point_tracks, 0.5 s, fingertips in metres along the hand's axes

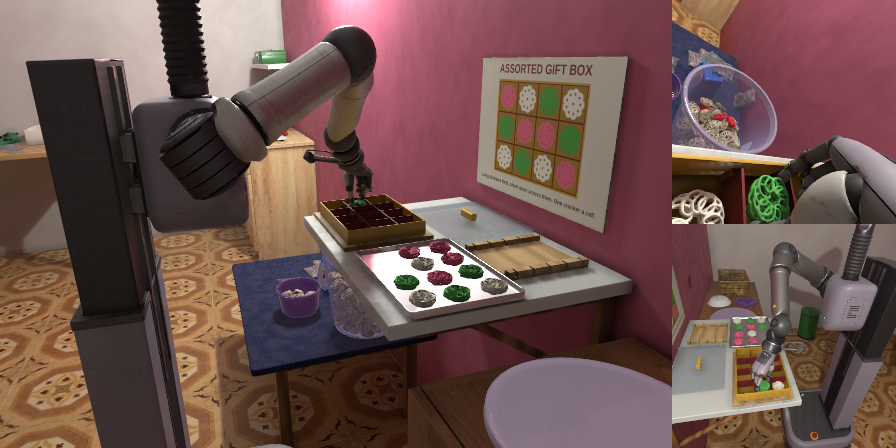R 52 -56 1219, 4 95 32, 48 -30 82, 26, tips 12 12 105, 13 65 105, 5 37 58, -8 35 51. Base. Camera 382, -4 -95 -32
0: (354.6, 151.5, 1.181)
1: (351.9, 202.6, 1.201)
2: (360.3, 197.6, 1.238)
3 thumb: (0.012, 0.012, 0.105)
4 index: (0.013, 0.065, 0.105)
5 middle: (0.005, 0.037, 0.058)
6 ring: (-0.008, 0.035, 0.051)
base: (0.000, 0.000, 0.000)

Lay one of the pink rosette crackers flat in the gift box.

0: (366.4, 141.6, 1.129)
1: (363.0, 195.3, 1.148)
2: (372.0, 190.1, 1.188)
3 thumb: (0.012, 0.011, 0.105)
4 index: (0.013, 0.067, 0.105)
5 middle: (0.005, 0.036, 0.061)
6 ring: (-0.008, 0.034, 0.054)
